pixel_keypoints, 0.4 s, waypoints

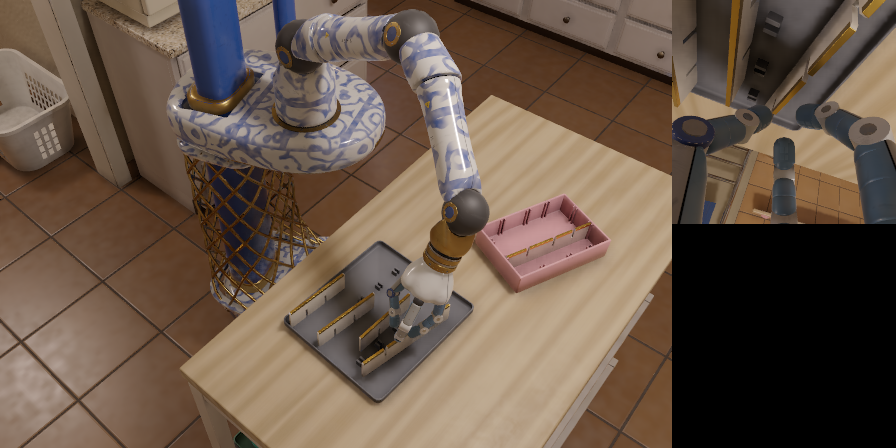R 118 184 1182, -34 80 49, 60 59 -55, 22, tips 0 -19 146, 17 9 147, -16 10 146. Base. Camera 1085, -2 -67 -74

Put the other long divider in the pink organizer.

R591599528558663525571684528t500500500i500500500m500500500 B500500500
